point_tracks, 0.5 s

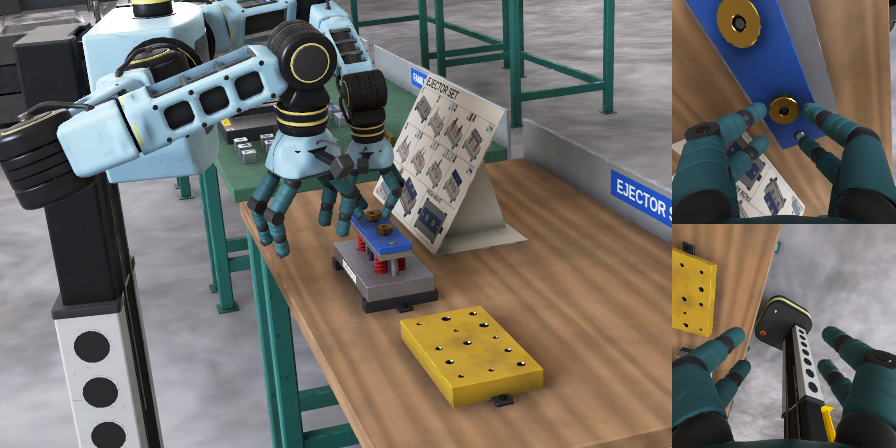R -38 8 1180, 0 90 45, -81 26 -52, 70, tips 19 -44 131, 19 43 131, -19 43 131, -19 -43 131. L 70 -31 1765, 9 90 42, -98 1 20, 31, tips 19 24 131, 19 -24 131, -19 -23 131, -19 23 130. Base. Camera 1521, -8 -94 -34
0: (301.8, 137.8, 1.127)
1: (333.6, 220.2, 1.204)
2: (272.2, 240.0, 1.157)
3: (0.019, -0.044, 0.131)
4: (0.019, 0.043, 0.131)
5: (-0.019, 0.043, 0.131)
6: (-0.019, -0.043, 0.131)
10: (368.1, 144.1, 1.715)
11: (359.6, 206.1, 1.770)
12: (387.2, 205.8, 1.760)
13: (0.019, 0.024, 0.131)
14: (0.019, -0.024, 0.131)
15: (-0.019, -0.023, 0.131)
16: (-0.019, 0.023, 0.130)
base: (0.000, 0.000, 0.000)

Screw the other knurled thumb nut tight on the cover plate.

0: (301.8, 137.8, 1.127)
1: (333.7, 220.2, 1.204)
2: (272.0, 240.1, 1.156)
10: (363.7, 144.9, 1.712)
11: (356.3, 212.5, 1.739)
12: (371.0, 203.6, 1.778)
13: (0.019, 0.023, 0.131)
14: (0.019, -0.023, 0.131)
15: (-0.019, -0.022, 0.131)
